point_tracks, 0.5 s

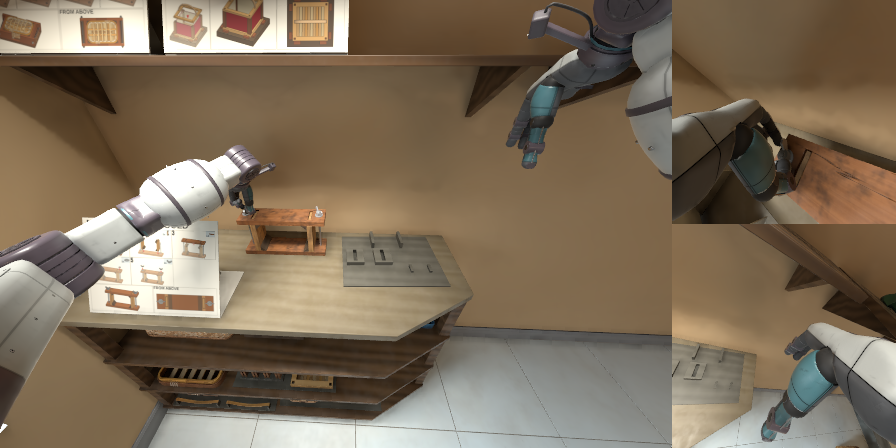R 384 -155 461, 0 81 58, 42 -53 74, 119, tips 21 -14 152, 30 130 154, 6 130 155. L -350 -48 864, 0 81 58, 77 37 -52, 13, tips 24 -34 133, 26 -82 135, 8 -54 93. Camera 643, 0 -82 -58
0: (555.5, 78.2, 0.391)
1: (529.4, 158.1, 0.409)
2: (515.9, 139.2, 0.512)
3: (0.021, -0.014, 0.152)
4: (0.030, 0.130, 0.154)
5: (0.006, 0.130, 0.155)
10: (236.2, 181.8, 0.795)
11: (246.7, 212.0, 0.856)
12: (241.9, 209.0, 0.873)
13: (0.024, -0.034, 0.133)
14: (0.026, -0.082, 0.135)
15: (0.008, -0.054, 0.093)

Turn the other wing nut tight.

0: (555.8, 77.6, 0.390)
1: (529.6, 157.8, 0.408)
2: (516.1, 138.9, 0.511)
10: (236.1, 182.2, 0.797)
11: (243.8, 213.0, 0.853)
12: (244.4, 208.6, 0.880)
